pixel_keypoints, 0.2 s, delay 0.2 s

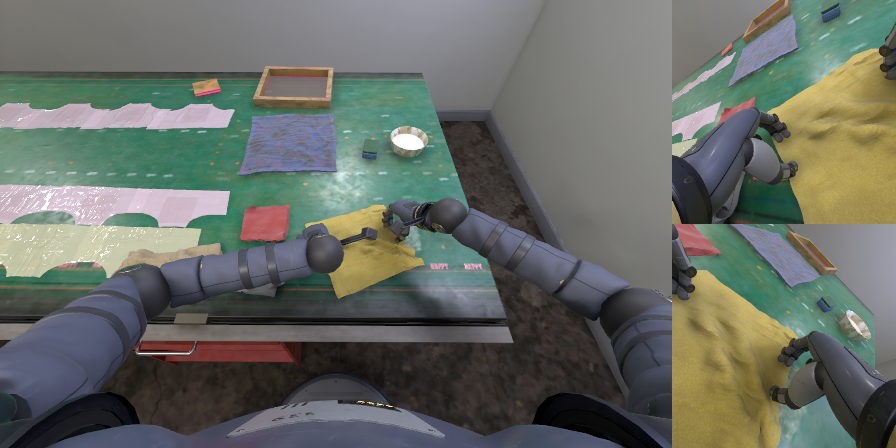R 159 18 762, -9 58 81, -35 -78 52, 39, tips 14 19 124, 23 74 126, 6 74 125, -10 40 66, -21 39 60. L -30 73 725, 7 53 84, 36 77 -52, 39, tips 14 -20 124, 24 -74 125, 6 -74 125, -10 -41 66, -22 -39 60. Base. Head 0 55. Camera 1500, 0 -57 -82

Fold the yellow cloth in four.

R568469507559518514552502499t501510500i500490499m500488500r500500500l500500500 L482505507489549514485532498t501489500i500510500m500512500r500500500l500500499 B500500500
